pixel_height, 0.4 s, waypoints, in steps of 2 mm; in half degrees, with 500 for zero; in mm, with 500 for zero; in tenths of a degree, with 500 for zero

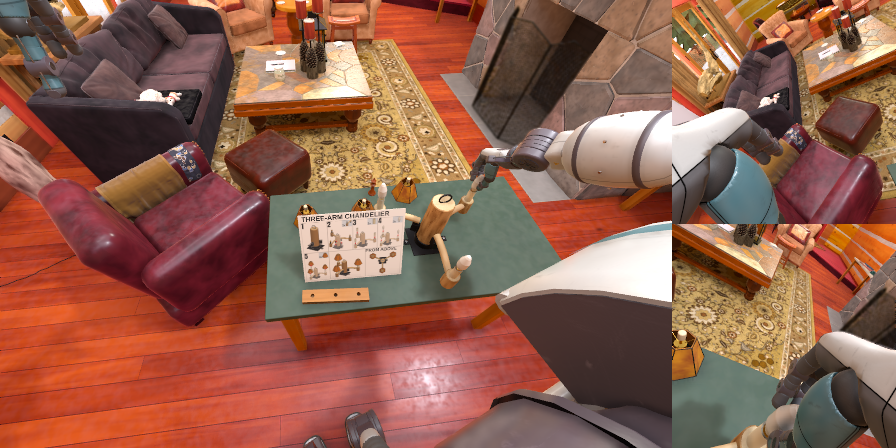R 495 656 663, -1 100 -1, 9 1 100, 25, tips 21 36 153, 33 80 154, 9 82 154. L -411 177 427, 0 100 0, 41 0 -91, 119, tips 22 14 152, 30 -130 154, 6 -130 154. Base. Camera 1512, 0 81 59, 100 0 0

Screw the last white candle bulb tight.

R477180428499574498483t500507499i500497500m500497500 L058061668501500501500 B500500500
